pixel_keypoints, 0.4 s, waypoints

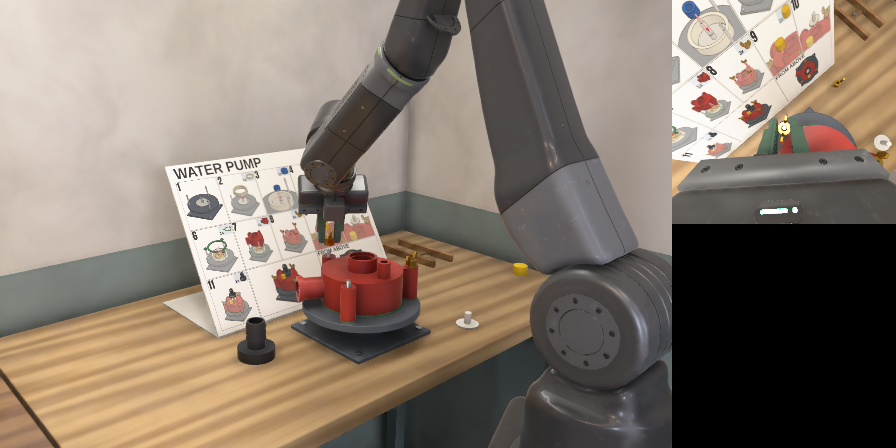R -11 18 1122, -6 69 72, 100 -1 9, 16. Base. Camera 484, 1 -96 -28

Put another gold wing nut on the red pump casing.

R495446503486521503498521502
